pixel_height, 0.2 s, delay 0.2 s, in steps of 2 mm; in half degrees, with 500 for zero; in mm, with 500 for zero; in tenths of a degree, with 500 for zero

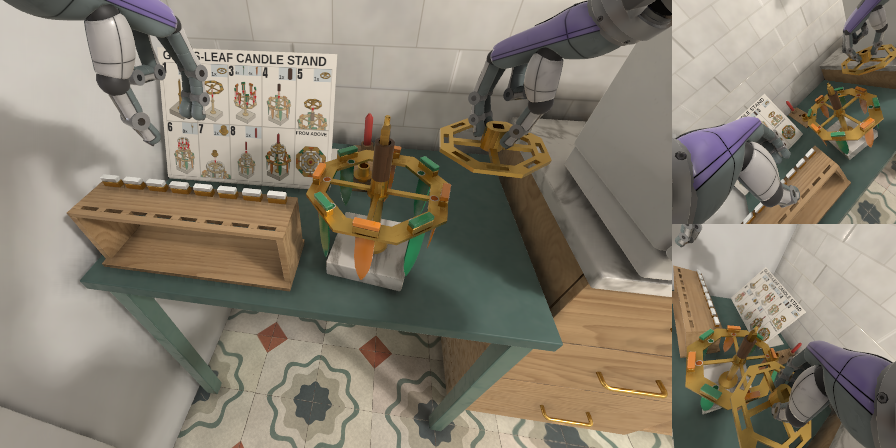R 198 184 345, 0 100 -1, -45 1 89, 20, tips 15 29 124, 24 63 125, 5 64 125, -10 43 56. L -168 143 295, 0 100 0, -39 0 -92, 41, tips 15 -19 125, 24 -75 125, 6 -75 126, -10 -41 66. Base. Camera 1215, 0 71 70, 100 0 0

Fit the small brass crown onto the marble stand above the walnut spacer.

R435085538501504500485t502518494i498491497m500490496r500500500 L170116536500500500500t500500500i500500501r500500500
